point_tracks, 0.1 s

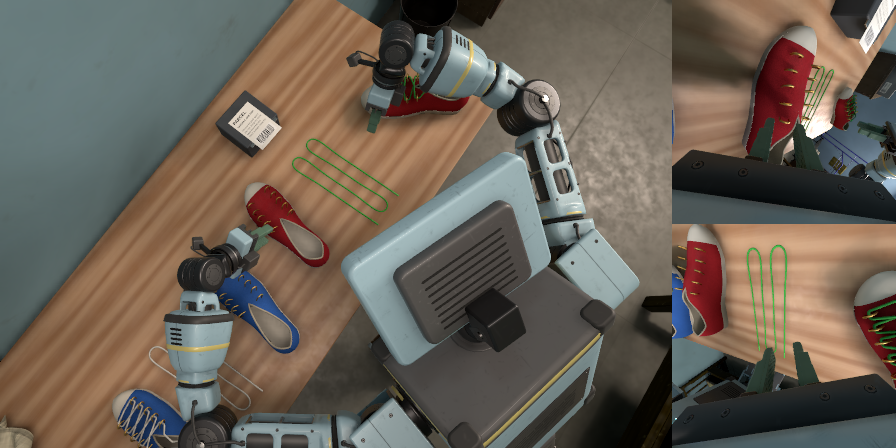R 90 -240 1083, -15 57 81, 31 -75 59, 26. L -169 27 1080, 48 -36 80, 37 -74 -55, 27. Base. Camera 1175, 1 -19 -98
0: (385.2, 80.1, 0.986)
1: (370.6, 127.9, 1.069)
2: (375.7, 115.8, 1.096)
10: (229.8, 255.4, 0.984)
11: (266.5, 226.9, 1.067)
12: (260.8, 241.6, 1.093)
base: (0.000, 0.000, 0.000)

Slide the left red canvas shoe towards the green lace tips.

0: (385.1, 80.1, 0.986)
1: (370.6, 127.8, 1.069)
2: (375.6, 115.8, 1.096)
10: (234.6, 252.2, 0.995)
11: (270.6, 224.4, 1.078)
12: (264.8, 238.9, 1.104)
